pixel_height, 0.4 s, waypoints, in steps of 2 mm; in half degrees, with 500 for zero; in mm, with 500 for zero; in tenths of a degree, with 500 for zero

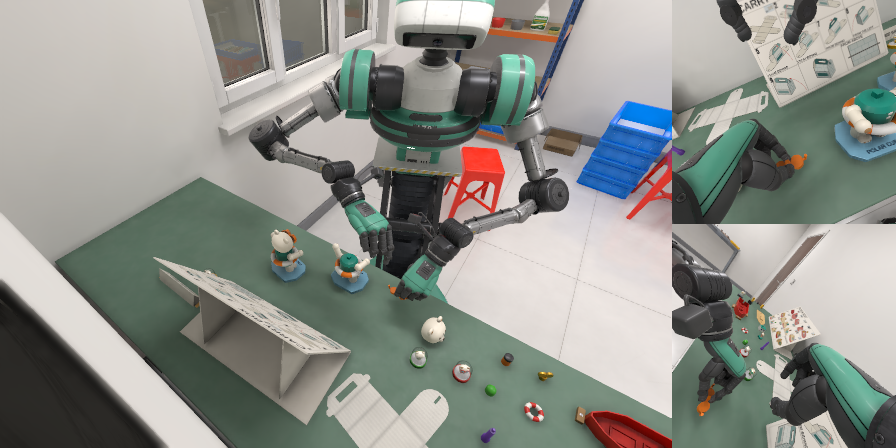R 87 582 510, 12 93 -35, 54 -36 -76, 18, tips 15 24 124, 15 70 125, 6 43 74, -10 40 66, -22 39 59. L 156 744 523, -27 95 16, 58 3 81, 0, tips 15 -38 124, 16 -55 125, 7 -45 63, -10 -42 56, -22 -42 51. Base. Camera 1619, -2 68 73, 100 2 0

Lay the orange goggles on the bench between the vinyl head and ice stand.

R378255518500500500501t500500500i500499500m500500500r500500500l500500500 L397295425500500500500t502488496i502512495m500500500r500500500l501501501 B500500500
